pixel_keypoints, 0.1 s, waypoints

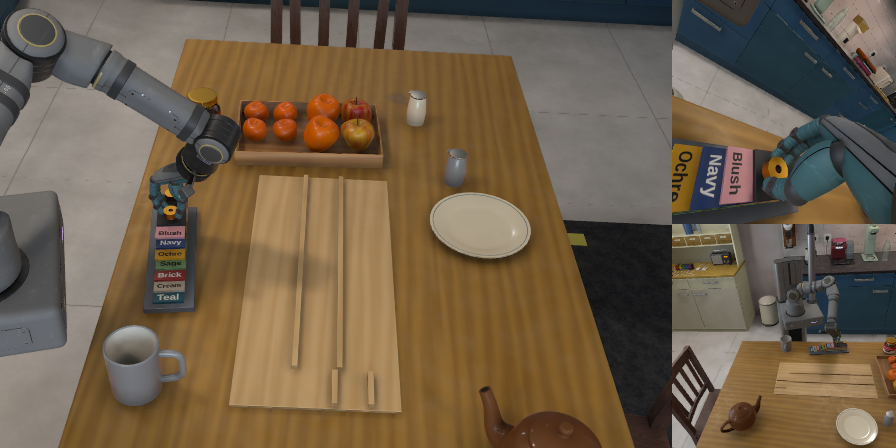R -299 -25 1492, -5 77 64, -86 -36 37, 19, tips 12 23 104, 20 54 105, 5 55 105. Base. Camera 1027, 5 -76 -64

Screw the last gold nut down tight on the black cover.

R330397500334485498335472501t504517495i498491497m500491497 B500500500
